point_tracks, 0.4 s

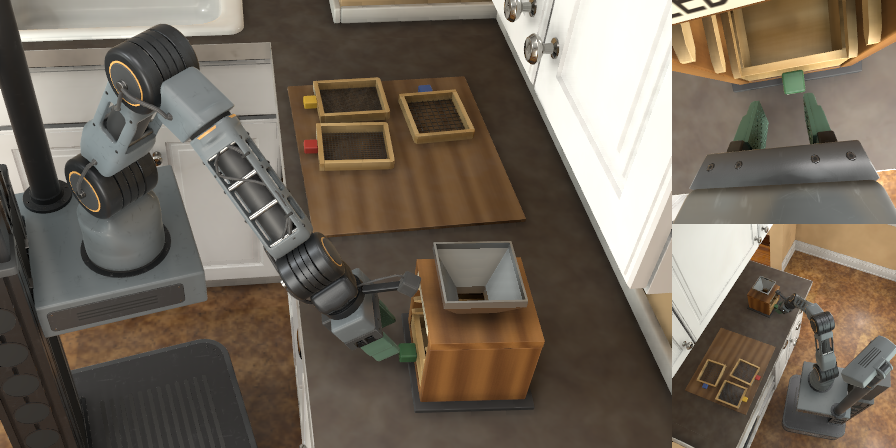R 69 165 1253, 55 58 60, 6 69 -72, 46. Base. Camera 1043, 3 -71 -70
0: (337.3, 291.5, 1.181)
1: (379.7, 317.0, 1.277)
2: (384.0, 352.2, 1.229)
base: (0.000, 0.000, 0.000)

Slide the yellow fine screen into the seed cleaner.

0: (318.7, 234.2, 1.225)
1: (361.1, 263.0, 1.321)
2: (364.5, 295.0, 1.274)
